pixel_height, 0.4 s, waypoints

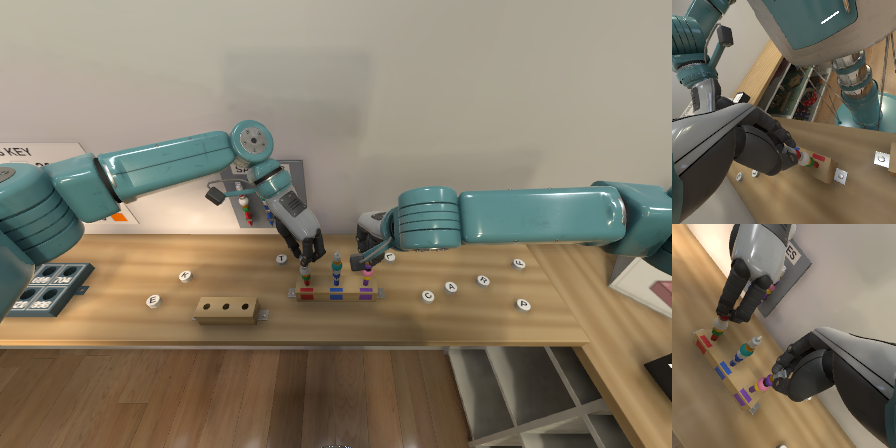R 66 408 316, 0 100 0, -26 0 97, 4, tips 13 38 123, 24 55 125, 6 59 125. L -66 407 320, 0 100 0, -82 0 58, 6, tips 16 -37 124, 24 -58 126, 6 -57 125. Base. Head 0 45. Camera 547, 0 71 71, 100 0 0

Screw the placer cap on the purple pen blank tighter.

R369255141500497500501t499499500i500501500m500501500 L301254141500496500501t500501500i501500500m500499500 B500500500
